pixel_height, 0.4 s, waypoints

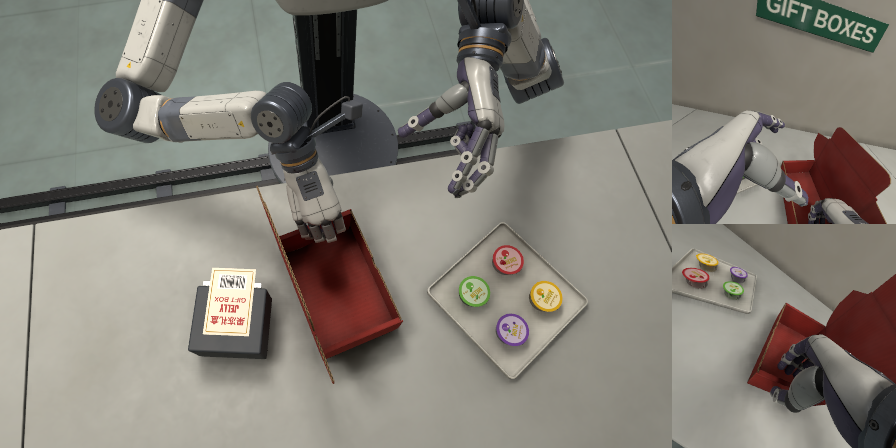R -12 794 330, 12 99 5, 30 1 -95, 27, tips 15 25 124, 21 68 125, 4 67 126, -12 68 122, -28 70 109. L 126 577 325, -64 58 -51, -51 18 84, 96, tips 15 12 123, 23 -106 124, 6 -106 125, -10 -40 67, -21 -39 60. Base. Camera 883, 0 93 37, 100 1 0

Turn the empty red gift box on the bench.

R331220064500500500487t500505500i500492500m500492500r500490500l500492500 L430156306t500500500i499500500m500500500r500500500l500500500
